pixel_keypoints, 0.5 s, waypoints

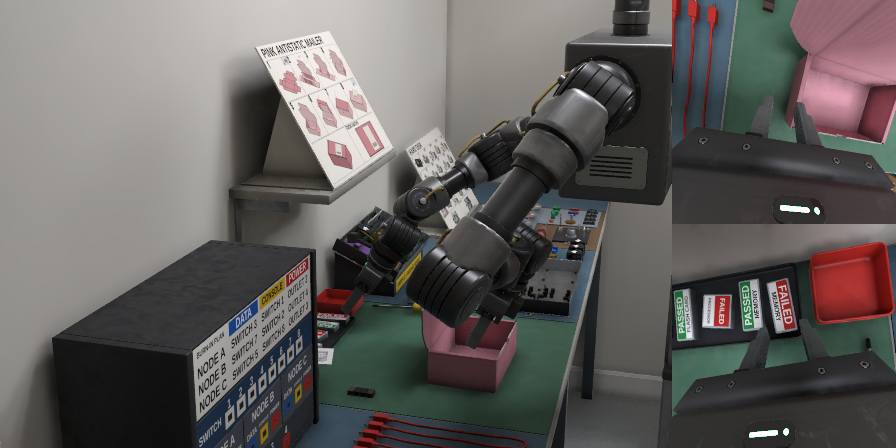R 32 185 2196, -53 77 35, 24 -26 93, 43. L 264 214 1798, -37 82 44, 34 -32 88, 30. Base. Camera 814, -1 -96 -27

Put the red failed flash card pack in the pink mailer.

R541561500 L632617456607668469600693470 B500500500
